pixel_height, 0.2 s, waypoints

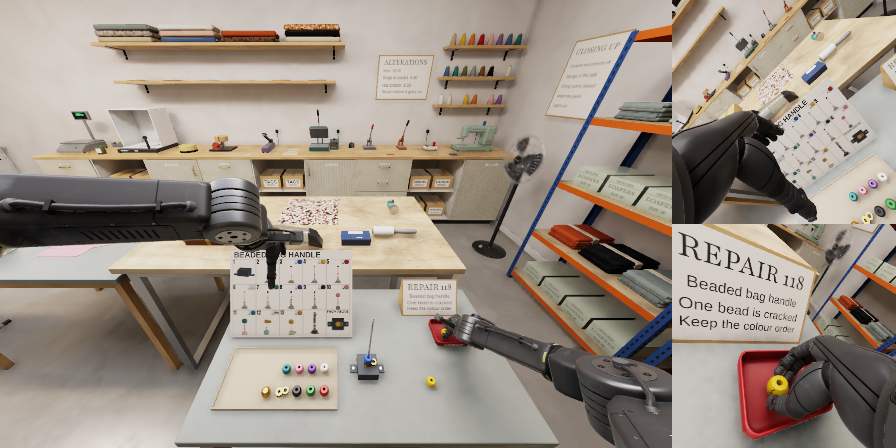R 379 712 476, -20 97 16, 65 1 76, 23, tips 12 21 105, 20 56 105, 5 57 106, -9 36 47, -18 35 43. L -123 310 355, 0 100 0, 2 0 -100, 81, tips 13 10 103, 18 -89 104, 3 -90 105, -11 -90 102, -24 -88 86. Base. Camera 734, 0 51 86, 100 0 0

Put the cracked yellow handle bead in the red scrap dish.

R445331023500500500504t500499500i500503500m500503500r500500500l500500500 L276265424500500500500 B500500500
